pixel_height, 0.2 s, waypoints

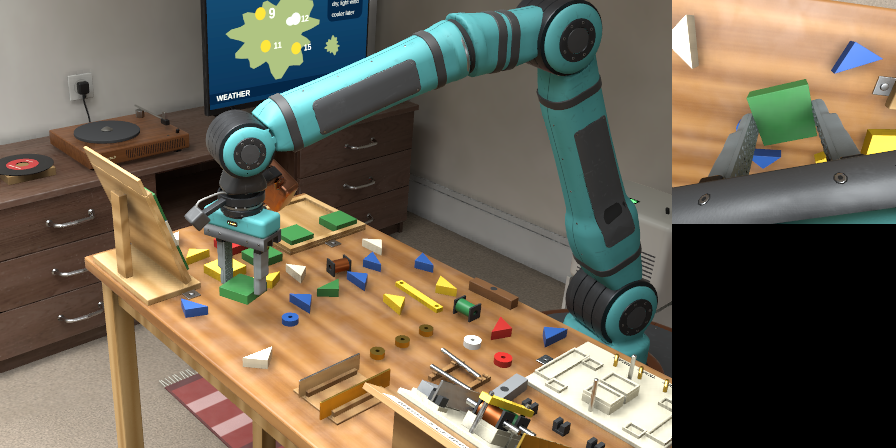R -124 628 1141, 0 100 0, -87 0 50, 52. Base. Camera 702, 1 42 91, 100 -3 0

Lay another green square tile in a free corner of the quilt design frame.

R254255081500506500490 B500500500
